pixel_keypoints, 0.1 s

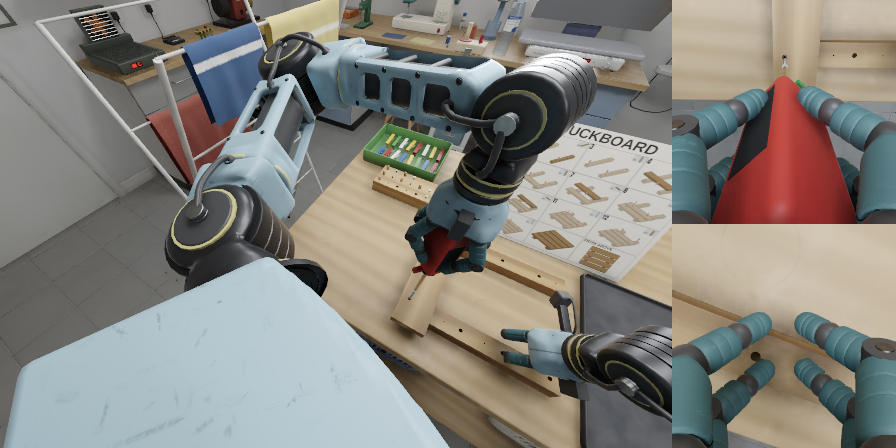R 346 233 460, 5 37 93, 99 12 -10, 14, tips 19 -15 131, 19 15 131, -19 15 131, -19 -14 131. L 156 43 372, -1 63 78, 85 41 -32, 16, tips 21 15 129, 19 -17 130, -19 -17 130, -19 18 130. Base. Head 60 52. Camera 554, 0 -62 -78

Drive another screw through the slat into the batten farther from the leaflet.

R732697516668681513690687512t500500500i500500500m500500501r500498501 L637455501608544507595535494t498469481i498545466m498545462r498455467 B500500500
